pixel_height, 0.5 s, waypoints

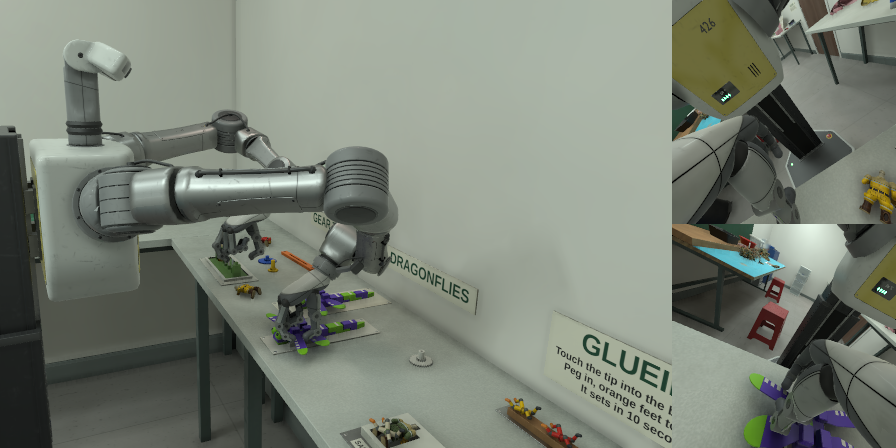R -57 514 1028, 4 99 -15, -95 -1 -31, 6, tips 17 36 123, 18 67 124, 7 49 68, -11 46 60. L -220 412 1236, 0 100 0, 88 0 48, 29, tips 15 -19 122, 17 -82 123, 6 -47 80, -11 -43 72. Base. Camera 545, 1 25 97, 100 -4 0

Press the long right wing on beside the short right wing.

R298339031500500500504t499497500i500503500m500499503r500499503 L238258134500500500501t500501500i500500500m500500499r500500500 B501500500
